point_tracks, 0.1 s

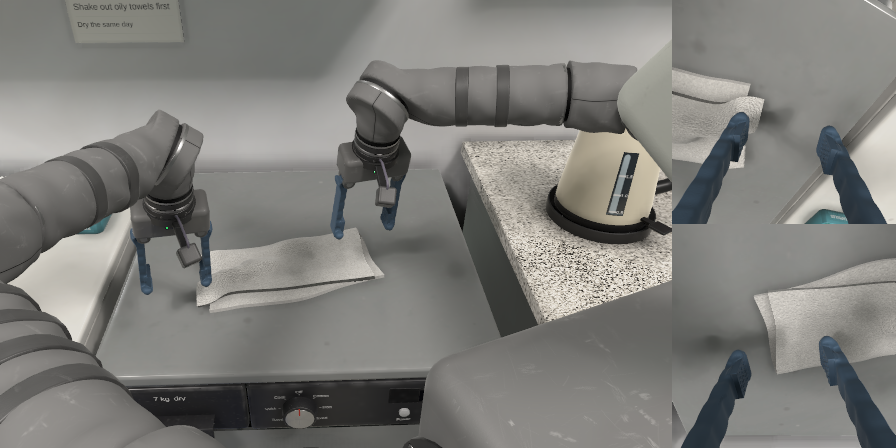R 44 -3 969, -8 66 75, -96 16 -24, 70. L -242 80 898, -14 67 72, -95 11 -28, 70. Camera 1497, 0 -82 -57
0: (370.9, 168.2, 0.879)
1: (387.8, 216.9, 0.980)
2: (335.4, 226.0, 0.958)
10: (170.4, 222.6, 0.811)
11: (144.1, 280.1, 0.885)
12: (205.3, 272.3, 0.911)

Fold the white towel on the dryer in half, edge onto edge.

0: (369.4, 197.0, 0.881)
1: (376.2, 240.3, 0.984)
2: (341.4, 246.6, 0.969)
10: (170.5, 222.6, 0.811)
11: (144.3, 280.1, 0.885)
12: (205.5, 272.3, 0.911)
